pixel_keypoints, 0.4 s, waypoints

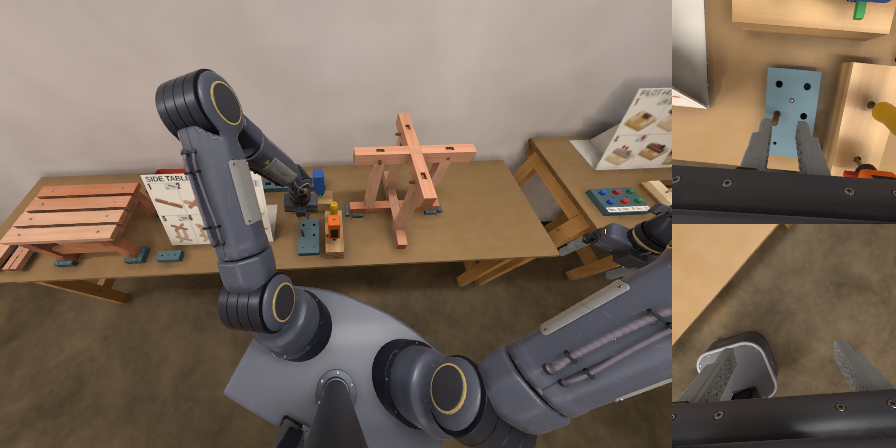R 648 99 575, 0 51 86, 81 50 -30, 98. L -122 -31 841, -5 43 90, 100 -1 6, 24. Base. Camera 857, 0 -51 -86

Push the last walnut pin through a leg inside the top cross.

R804525500 L460477549469503536459503538 B500500500
